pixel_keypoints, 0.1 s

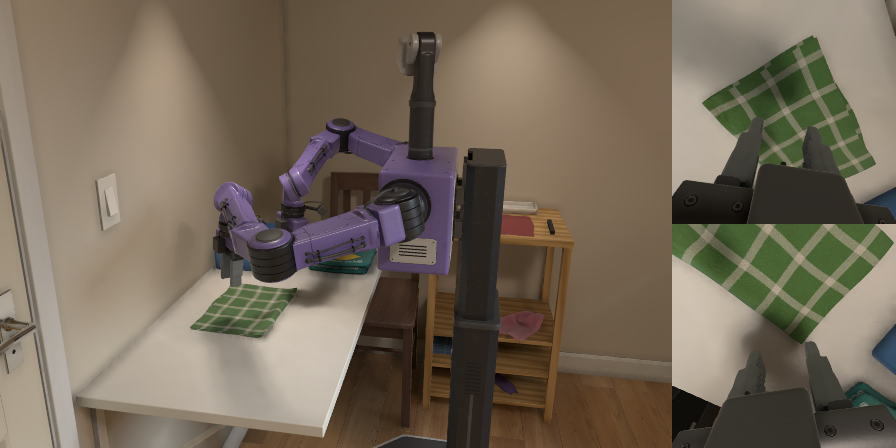R -129 91 1729, -8 94 33, -58 -32 75, 43. L -270 137 1581, -8 94 33, -57 -32 75, 43. Base. Camera 1526, 0 -95 -31

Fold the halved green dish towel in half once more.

R452489488455556484447543493 L391507515388564518394579511 B500500500
